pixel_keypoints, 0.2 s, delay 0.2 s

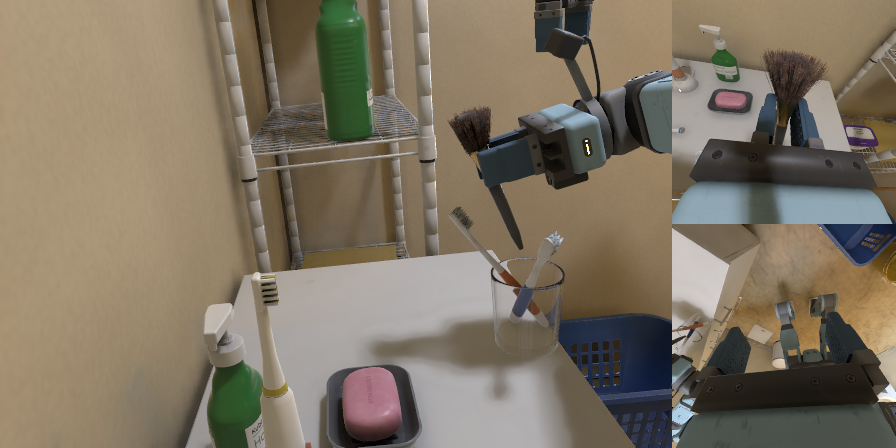R 368 -297 882, 11 93 34, 69 -32 65, 94. L 166 -66 589, -94 30 15, 4 -35 93, 21. Camera 378, -11 -93 -34

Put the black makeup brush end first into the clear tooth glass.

R727121500 L785368486669411459674418492
